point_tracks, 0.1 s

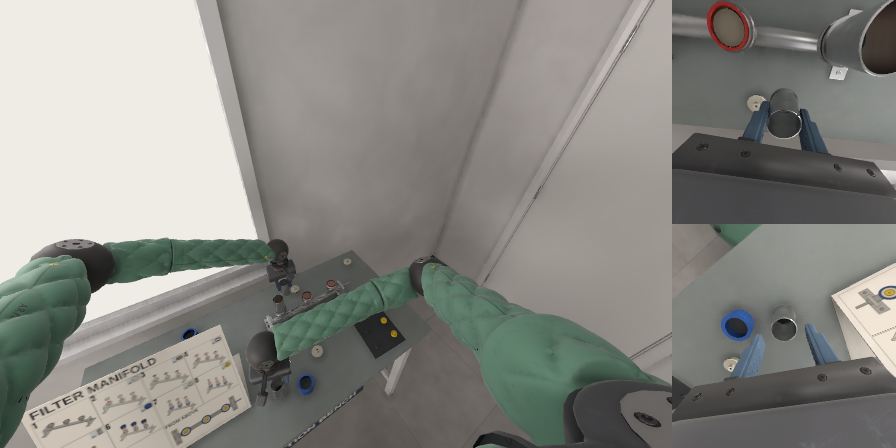R -190 495 706, -1 81 59, -96 15 -22, 57. L -225 268 973, 0 81 59, -90 26 -35, 39. Base. Camera 1709, 0 -81 -59
0: (268.4, 363.4, 0.636)
1: (287.1, 376.5, 0.715)
2: (262.0, 383.9, 0.698)
10: (279.3, 265.6, 0.902)
11: (276.5, 287.1, 0.963)
12: (289.9, 282.3, 0.984)
base: (0.000, 0.000, 0.000)

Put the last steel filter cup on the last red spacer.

0: (268.5, 363.4, 0.636)
1: (287.2, 376.4, 0.715)
2: (262.1, 383.8, 0.698)
10: (287.9, 262.3, 0.870)
11: (285.4, 284.1, 0.934)
12: (297.0, 280.7, 0.948)
base: (0.000, 0.000, 0.001)
